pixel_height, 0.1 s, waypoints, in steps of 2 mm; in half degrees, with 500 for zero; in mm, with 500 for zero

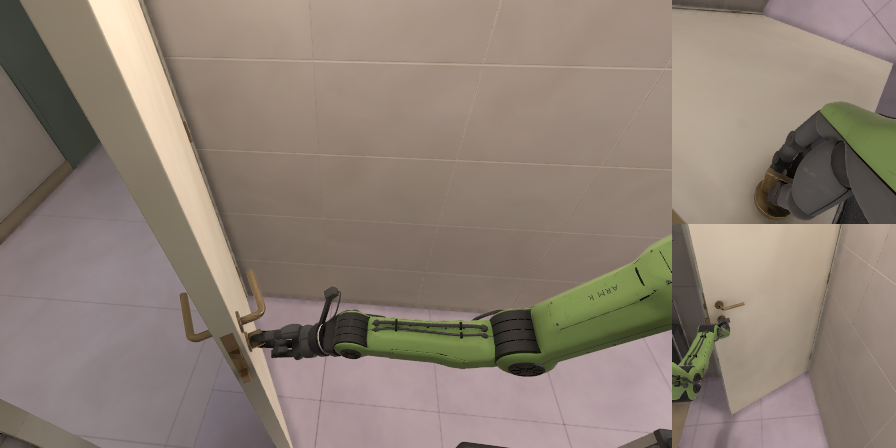R -177 711 347, -100 -2 -6, -3 95 32, 2, tips 16 39 124, 25 56 125, 6 54 125, -10 40 61. Camera 1686, -1 72 69, 100 2 0

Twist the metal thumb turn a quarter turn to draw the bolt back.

R257338487515492506499t505538477i494480490m498482489r500500499
